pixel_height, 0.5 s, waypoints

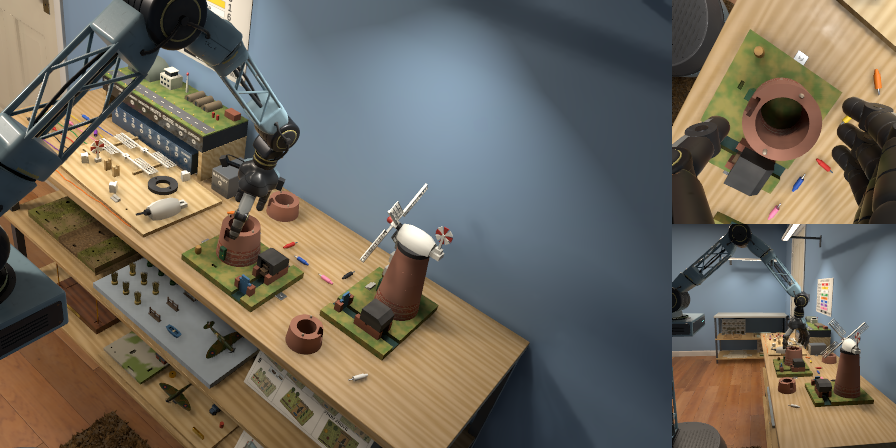R -70 958 1302, -20 98 5, 16 -2 99, 118, tips 0 -72 176, 30 69 178, 0 70 178, -30 70 178. Base. Camera 1106, 11 58 80, 98 -18 0

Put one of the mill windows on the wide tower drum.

R232206157500498496477t500512500i500487500m500486500r500487500
